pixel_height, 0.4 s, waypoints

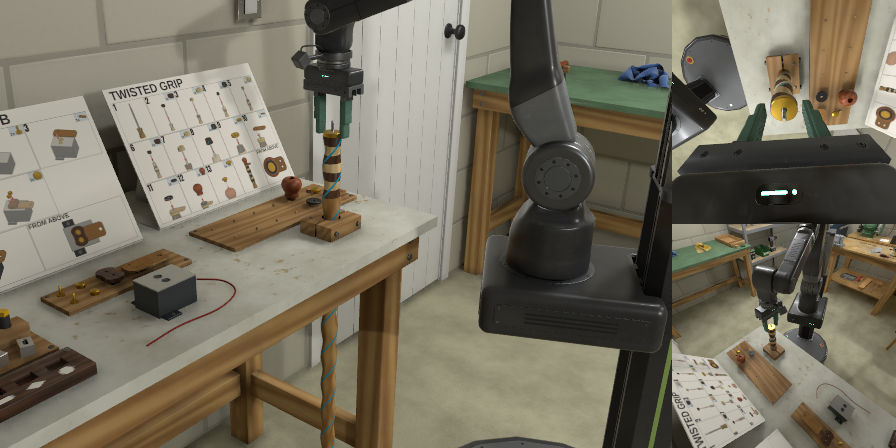R 0 386 1446, 0 100 0, -78 0 62, 48. Base. Camera 600, 1 37 93, 100 -2 0

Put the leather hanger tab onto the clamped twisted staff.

R331119231500501500499 B500500500
